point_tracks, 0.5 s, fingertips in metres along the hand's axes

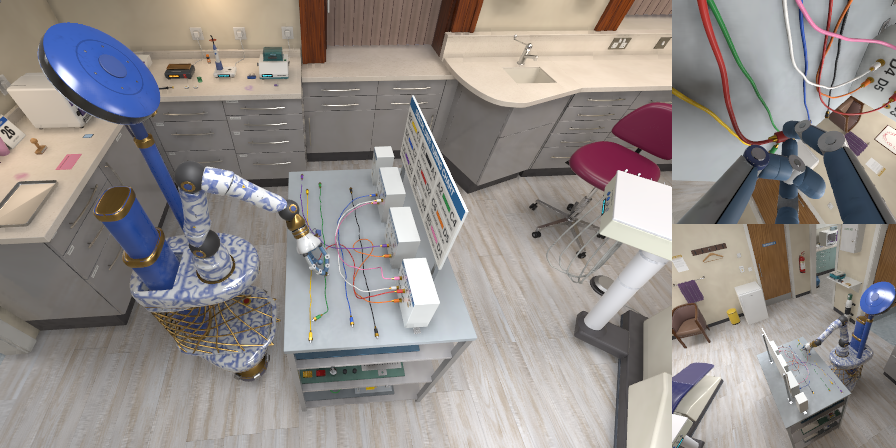R -51 170 1183, 45 87 19, 49 -6 -87, 18, tips 0 28 101, 12 0 147, -5 10 146. Base. Camera 1968, 2 -66 -75
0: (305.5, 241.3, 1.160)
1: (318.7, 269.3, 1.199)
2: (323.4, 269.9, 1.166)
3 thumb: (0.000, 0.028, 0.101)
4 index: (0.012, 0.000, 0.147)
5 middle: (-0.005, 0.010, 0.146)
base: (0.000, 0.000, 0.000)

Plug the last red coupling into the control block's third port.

0: (314.7, 230.3, 1.109)
1: (332.9, 255.7, 1.158)
2: (338.9, 254.5, 1.133)
4 index: (-0.005, 0.003, 0.141)
5 middle: (0.008, 0.006, 0.140)
